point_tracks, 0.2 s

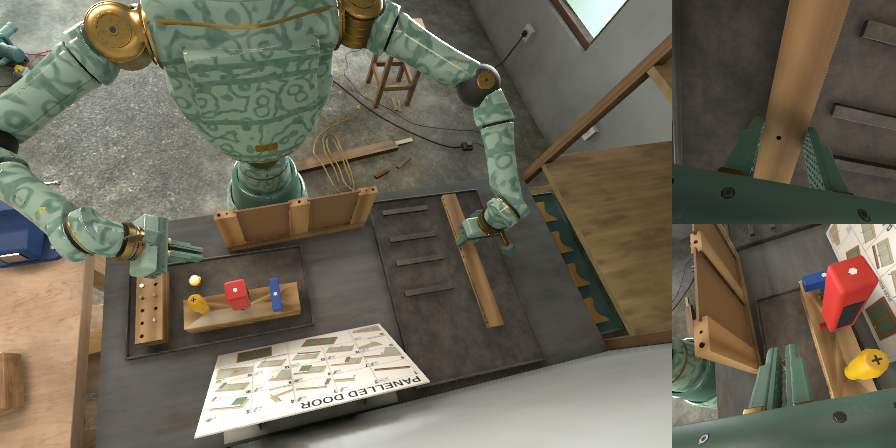R -296 64 742, 59 23 78, 16 91 -38, 6. L 380 50 1016, -12 42 90, -97 12 -19, 39. Base. Camera 961, 11 -42 -90
0: (136.1, 243.0, 0.649)
1: (194.5, 247.7, 0.747)
2: (194.5, 259.2, 0.737)
10: (487.6, 222.7, 0.908)
11: (457.1, 241.5, 1.010)
12: (475.8, 238.8, 1.021)
base: (0.000, 0.000, 0.000)

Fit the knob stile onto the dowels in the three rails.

0: (160.6, 223.0, 0.645)
1: (216.1, 228.7, 0.743)
2: (217.0, 237.4, 0.736)
10: (487.6, 222.5, 0.907)
11: (458.8, 241.2, 1.011)
12: (474.3, 239.0, 1.020)
